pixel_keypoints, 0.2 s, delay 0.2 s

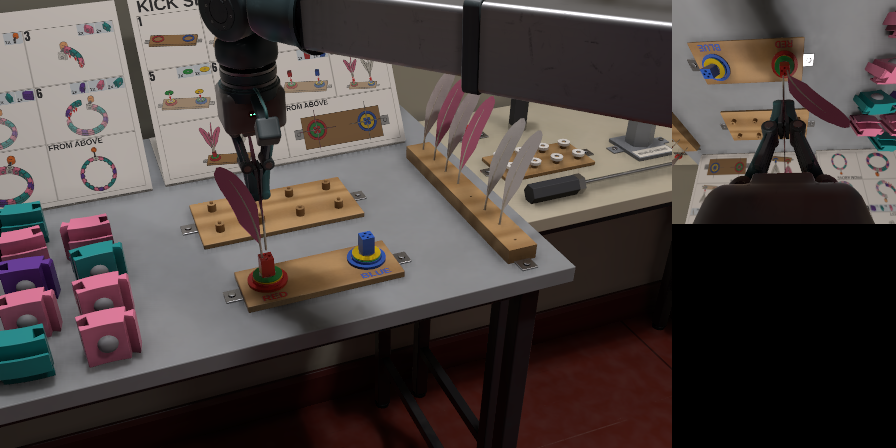R -96 -46 922, 1 83 56, -94 19 -27, 0. Base. Camera 585, -3 -85 -53

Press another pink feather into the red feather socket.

R412312499427444499411448499 B500500500
